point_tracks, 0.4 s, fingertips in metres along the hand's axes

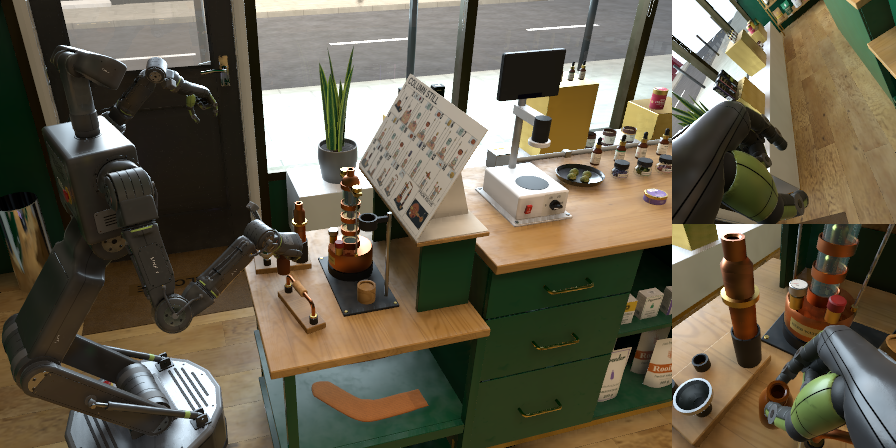R -156 88 1752, -21 49 84, 90 -24 37, 9, tips 15 29 124, 16 61 125, 7 44 64, -10 41 57, -22 41 52. L -449 -371 2023, 17 81 56, -89 37 -27, 31, tips 15 -15 124, 15 -78 125, 6 -43 74, -10 -40 66, -21 -39 59. Base. Camera 1074, -1 -86 -50
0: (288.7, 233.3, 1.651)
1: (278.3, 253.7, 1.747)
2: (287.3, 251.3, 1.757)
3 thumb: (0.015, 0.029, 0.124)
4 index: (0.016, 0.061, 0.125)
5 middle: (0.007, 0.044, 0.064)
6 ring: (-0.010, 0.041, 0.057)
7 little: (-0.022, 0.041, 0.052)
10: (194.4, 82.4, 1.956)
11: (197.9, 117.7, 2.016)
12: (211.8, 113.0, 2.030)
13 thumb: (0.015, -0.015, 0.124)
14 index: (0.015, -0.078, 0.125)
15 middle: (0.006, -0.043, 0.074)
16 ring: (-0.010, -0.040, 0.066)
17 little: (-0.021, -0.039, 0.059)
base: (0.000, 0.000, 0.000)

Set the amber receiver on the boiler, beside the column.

0: (318.6, 234.8, 1.606)
1: (311.0, 252.9, 1.711)
2: (317.6, 251.7, 1.715)
3 thumb: (0.017, 0.048, 0.118)
4 index: (0.019, 0.042, 0.118)
5 middle: (0.007, 0.045, 0.062)
6 ring: (-0.011, 0.042, 0.056)
7 little: (-0.021, 0.041, 0.051)
10: (194.5, 82.5, 1.956)
11: (198.0, 117.7, 2.016)
12: (211.9, 113.0, 2.030)
14 index: (0.015, -0.079, 0.125)
15 middle: (0.006, -0.044, 0.073)
